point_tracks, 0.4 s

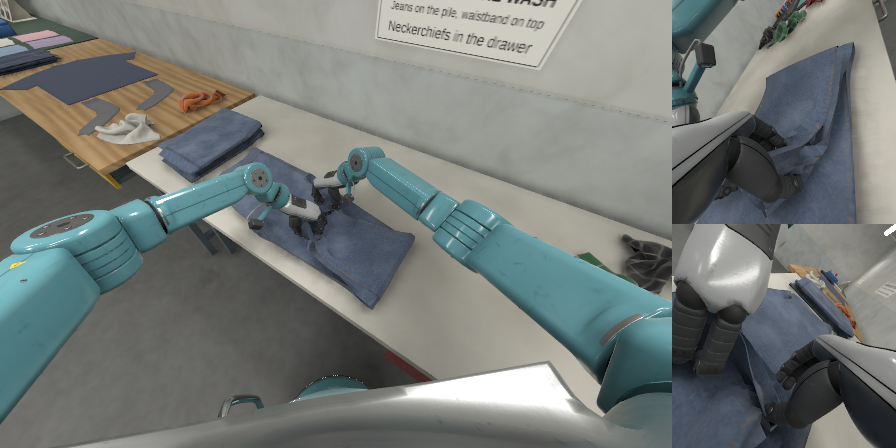R -30 -63 724, -3 60 80, -86 -42 30, 30, tips 15 22 124, 21 67 126, 4 68 126. L -77 24 658, 0 62 79, -99 12 -10, 26, tips 15 -26 124, 21 -67 125, 4 -68 125. Base. Head -8 52. Camera 1389, 0 -62 -79
0: (324.8, 172.8, 0.628)
1: (332.1, 206.1, 0.716)
2: (318.5, 199.6, 0.731)
3: (0.015, 0.022, 0.124)
4: (0.021, 0.067, 0.126)
5: (0.004, 0.068, 0.126)
10: (303.3, 202.4, 0.564)
11: (299.6, 232.5, 0.656)
12: (315.9, 230.5, 0.660)
13: (0.015, -0.026, 0.124)
14: (0.021, -0.067, 0.125)
15: (0.004, -0.068, 0.125)
base: (0.000, 0.000, 0.000)
head: (-0.139, 0.908)

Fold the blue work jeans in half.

0: (322.4, 171.4, 0.633)
1: (327.9, 203.9, 0.725)
2: (313.6, 196.2, 0.737)
3: (0.015, 0.021, 0.125)
4: (0.021, 0.069, 0.126)
5: (0.004, 0.070, 0.126)
10: (294.7, 200.3, 0.570)
11: (291.5, 230.5, 0.662)
12: (309.1, 228.4, 0.667)
13: (0.016, -0.024, 0.124)
14: (0.021, -0.069, 0.125)
15: (0.004, -0.070, 0.125)
